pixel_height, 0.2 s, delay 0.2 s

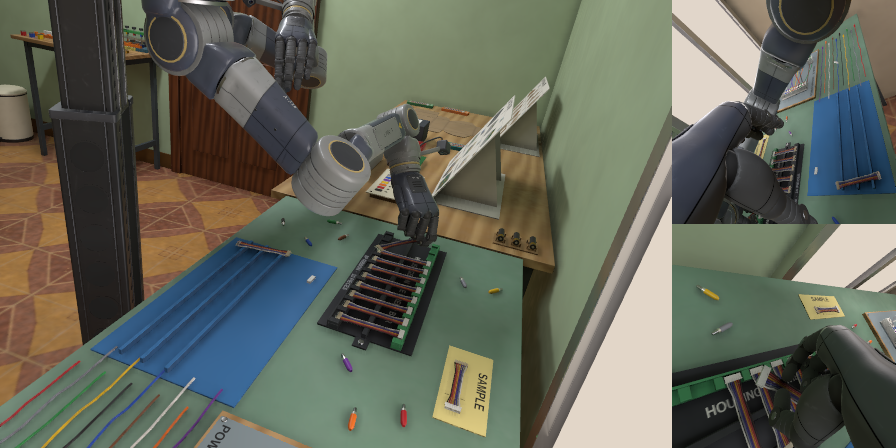R 209 423 823, 1 100 -2, 38 -2 -93, 2, tips 17 35 106, 19 59 108, 6 45 63, -10 43 56, -22 42 51. L -81 173 932, 1 97 -26, -5 26 97, 96, tips 15 12 123, 21 -106 124, 4 -106 125, -13 -107 122, -28 -104 102. Base. Camera 490, 5 44 90, 99 -12 0

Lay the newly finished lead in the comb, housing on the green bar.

R421238056500569500498t499509495i501490494m500500500r500500500l501499500 L282084318 B500500500
